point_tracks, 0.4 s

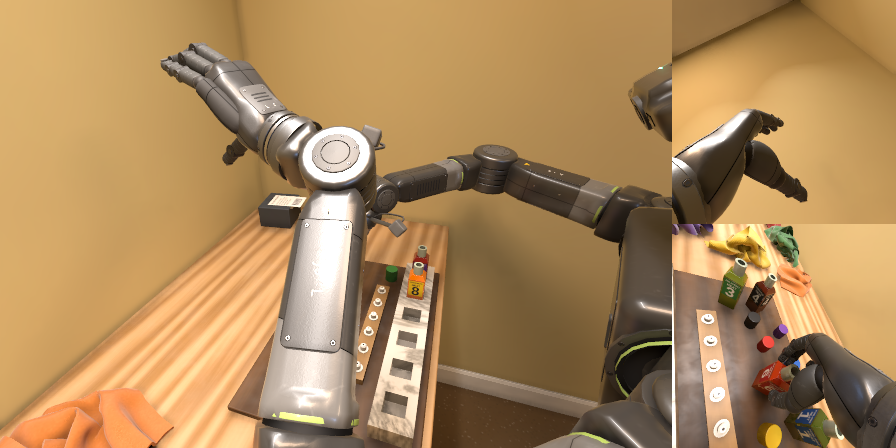R 4 138 742, 2 86 50, -88 25 -39, 46, tips 15 16 124, 23 77 126, 6 77 125, -10 40 66, -21 39 59. L -159 -142 435, -73 2 68, 29 92 28, 96, tips 15 12 123, 21 -106 124, 4 -106 125, -13 -107 122, -28 -104 102. Camera 574, -2 -87 -49
0: (335.4, 240.1, 0.682)
1: (349.7, 281.1, 0.755)
2: (323.1, 290.9, 0.729)
3: (0.015, 0.016, 0.124)
4: (0.023, 0.077, 0.126)
5: (0.006, 0.077, 0.125)
6: (-0.010, 0.040, 0.066)
7: (-0.021, 0.039, 0.059)
10: (266.8, 84.2, 0.353)
11: (228.6, 156.2, 0.451)
12: (193.4, 65.5, 0.419)
13: (0.015, 0.012, 0.123)
14: (0.021, -0.106, 0.124)
15: (0.004, -0.106, 0.125)
16: (-0.013, -0.107, 0.122)
17: (-0.028, -0.104, 0.102)

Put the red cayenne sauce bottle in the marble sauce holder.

0: (335.7, 241.6, 0.684)
1: (348.2, 282.9, 0.756)
2: (325.1, 291.5, 0.733)
3: (0.015, 0.021, 0.124)
4: (0.023, 0.073, 0.125)
5: (0.007, 0.073, 0.125)
7: (-0.022, 0.039, 0.059)
10: (266.7, 83.9, 0.353)
11: (228.5, 156.0, 0.451)
12: (193.3, 65.3, 0.419)
